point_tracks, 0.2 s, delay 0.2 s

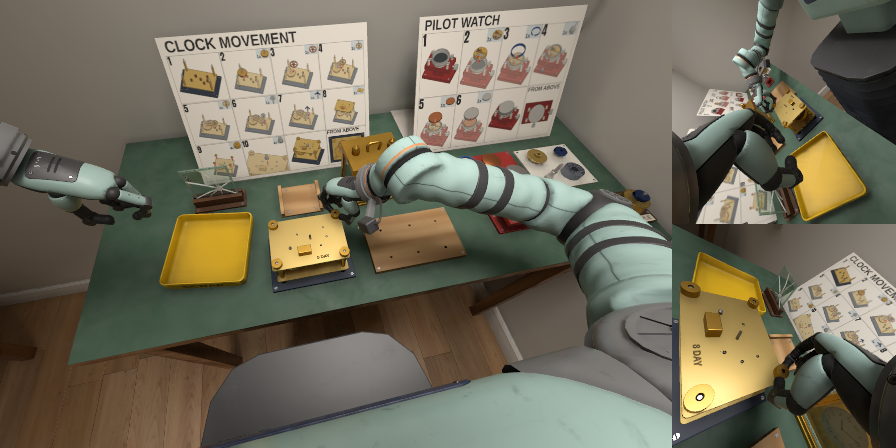R 0 -17 534, -10 59 80, -75 -57 32, 5, tips 14 26 90, 16 50 91, 6 37 53. L -286 -5 372, -2 52 85, -98 16 -12, 13, tips 14 -22 91, 14 -57 92, 6 -36 62. Base. Head -12 53. Camera 533, 2 -52 -86
0: (342.5, 169.0, 0.438)
1: (340.0, 218.1, 0.530)
2: (330.3, 210.8, 0.538)
3: (0.014, 0.026, 0.090)
4: (0.016, 0.050, 0.091)
5: (0.006, 0.037, 0.053)
10: (49.2, 154.8, 0.269)
11: (113.5, 221.1, 0.370)
12: (139.0, 217.2, 0.374)
13: (0.014, -0.022, 0.091)
14: (0.014, -0.057, 0.092)
15: (0.006, -0.036, 0.062)
base: (0.000, 0.000, 0.000)
head: (-0.208, 0.931)

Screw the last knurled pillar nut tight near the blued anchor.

0: (346.1, 173.3, 0.432)
1: (336.9, 219.0, 0.528)
2: (334.6, 210.6, 0.538)
3: (0.015, 0.031, 0.088)
4: (0.016, 0.045, 0.089)
5: (0.006, 0.037, 0.054)
10: (48.8, 154.4, 0.269)
11: (113.2, 220.9, 0.369)
12: (138.8, 217.0, 0.373)
13: (0.015, -0.021, 0.091)
